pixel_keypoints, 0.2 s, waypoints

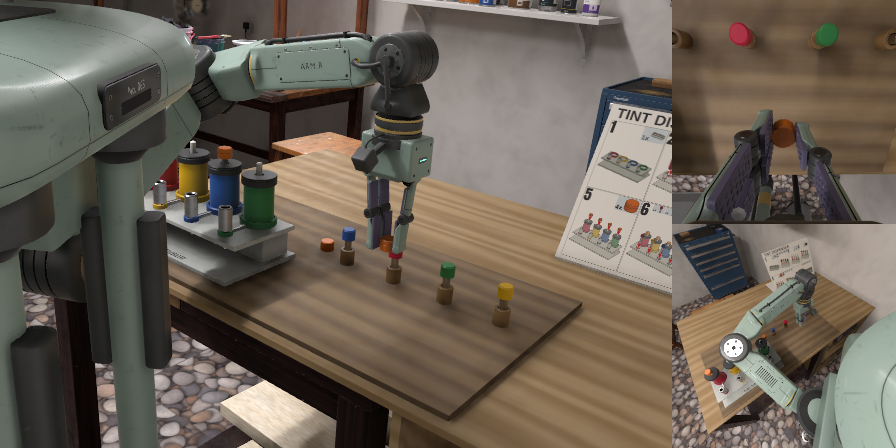R 75 18 985, -5 93 36, 77 27 -58, 22. Base. Camera 498, 6 -93 -36

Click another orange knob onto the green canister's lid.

R532357521516475518534483523 B500500500
